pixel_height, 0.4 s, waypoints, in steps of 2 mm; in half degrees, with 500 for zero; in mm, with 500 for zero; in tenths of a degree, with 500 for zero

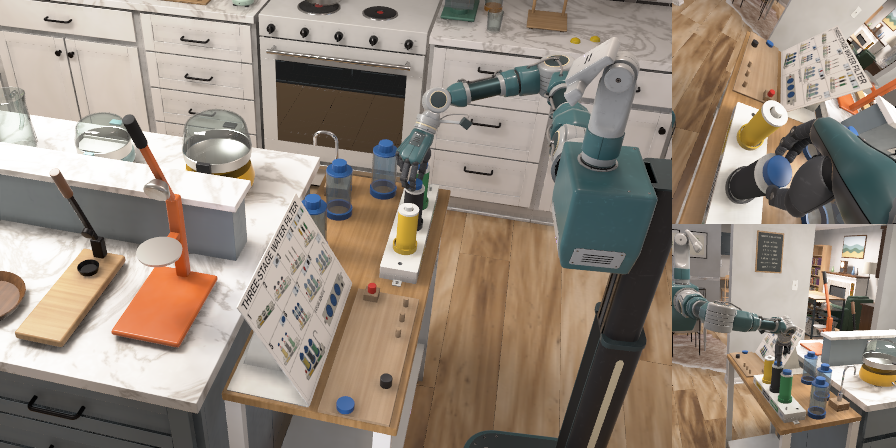R 233 1137 1703, 0 100 0, -57 0 -82, 37, tips 15 20 124, 24 72 125, 6 72 125, -10 43 56, -22 42 51. Base. Camera 2185, 1 60 80, 100 -2 0

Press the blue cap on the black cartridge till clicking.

R414177531500500500510t500495500i500506500m500506500r500498506l500499503 B500500500
